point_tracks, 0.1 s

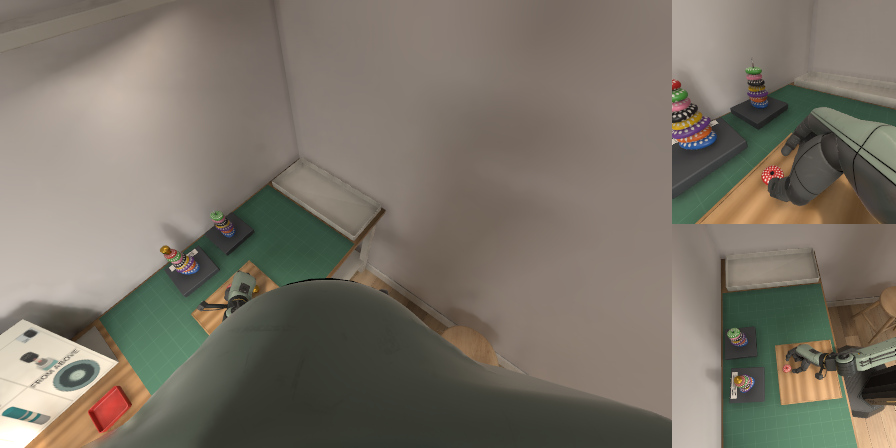R -399 240 926, -56 29 77, 29 -81 51, 26, tips 19 25 149, 20 87 150, 8 53 90, -13 48 80. Base. Camera 980, 0 -54 -84
0: (239.5, 282.2, 0.833)
1: (228.4, 290.9, 0.915)
2: (234.5, 279.7, 0.938)
3: (0.019, 0.025, 0.149)
4: (0.020, 0.087, 0.150)
5: (0.008, 0.053, 0.090)
6: (-0.013, 0.048, 0.080)
base: (0.000, 0.000, 0.000)

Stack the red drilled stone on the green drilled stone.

0: (239.5, 282.9, 0.833)
1: (228.5, 291.7, 0.914)
2: (234.5, 280.4, 0.938)
3: (0.019, 0.026, 0.149)
4: (0.019, 0.087, 0.150)
